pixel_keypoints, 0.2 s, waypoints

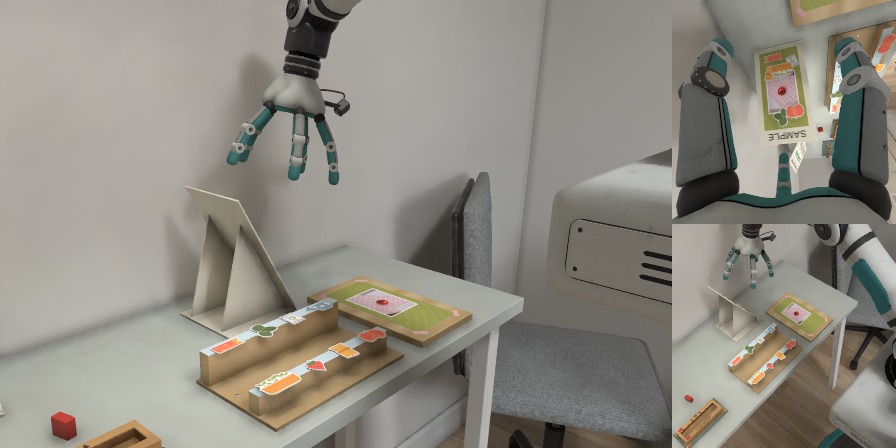R -91 -98 1045, -22 97 14, -30 7 -95, 158, tips 0 -90 147, 86 -28 147, 53 73 147, -53 73 147, -85 -28 147. Base. Camera 451, 2 -96 -28

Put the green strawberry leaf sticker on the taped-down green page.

R460305500 B500500500
